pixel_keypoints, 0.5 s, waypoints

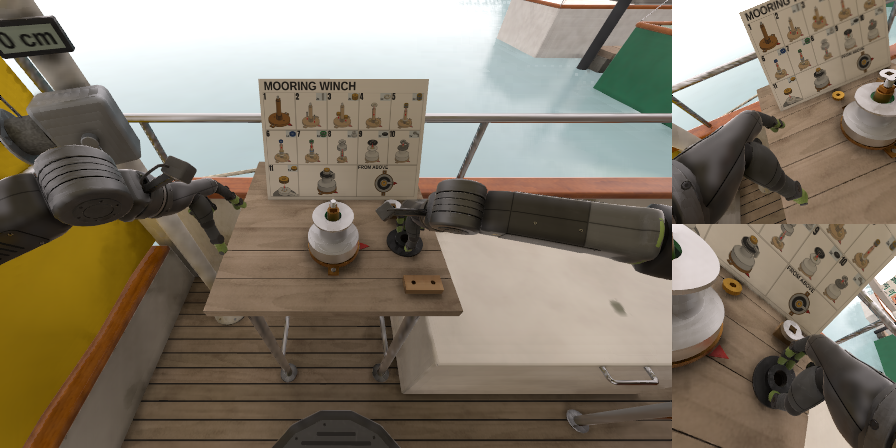R 164 31 582, 0 68 74, -1 -74 68, 43, tips 15 18 124, 24 75 126, 6 76 125, -10 41 66, -21 40 60. L -207 0 488, 34 63 69, 1 74 -68, 96, tips 15 13 123, 24 -104 125, 6 -106 126, -10 -40 66, -21 -39 59. Base. Head 0 38. Camera 471, 0 -68 -74

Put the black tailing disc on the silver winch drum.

R578444451568517469564495450t502529492i499483496m500486496r500500495l500500496 L348429500t500500500i500498500m500500500r500500499l500500499 E501500
